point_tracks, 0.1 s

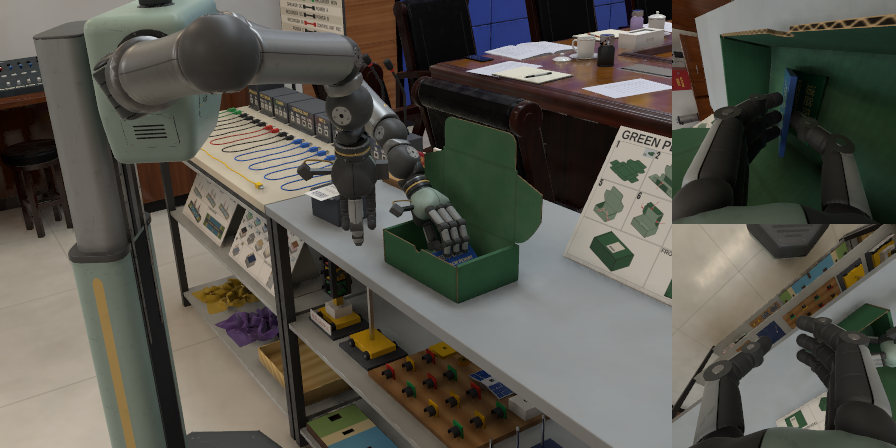R 39 8 1347, 8 84 54, 4 -55 84, 28, tips 0 -24 145, 23 23 146, 0 22 147, -23 22 146. L 242 55 1614, 40 83 -40, -32 53 78, 7, tips 0 15 145, 23 -10 146, 0 -10 147, -23 -11 147. Base. Camera 738, -7 -92 -38
0: (353.0, 167.8, 1.282)
1: (357.3, 235.5, 1.326)
2: (357.7, 220.3, 1.367)
3: (0.000, -0.024, 0.145)
4: (0.023, 0.023, 0.146)
5: (0.000, 0.022, 0.147)
6: (-0.023, 0.022, 0.146)
10: (424.9, 202.6, 1.662)
11: (447.5, 252.5, 1.625)
12: (453.2, 246.0, 1.603)
13: (0.000, 0.015, 0.145)
14: (0.023, -0.010, 0.146)
15: (0.000, -0.010, 0.147)
16: (-0.023, -0.011, 0.147)
base: (0.000, 0.000, 0.000)

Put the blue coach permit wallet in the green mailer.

0: (353.0, 167.8, 1.282)
1: (357.3, 235.4, 1.327)
2: (357.7, 220.3, 1.367)
3: (0.000, -0.023, 0.144)
6: (-0.023, 0.021, 0.146)
10: (419.8, 195.7, 1.673)
11: (439.9, 247.5, 1.644)
12: (449.5, 236.5, 1.608)
13: (0.000, 0.025, 0.145)
14: (0.023, -0.020, 0.146)
15: (0.000, -0.021, 0.147)
16: (-0.023, -0.021, 0.147)
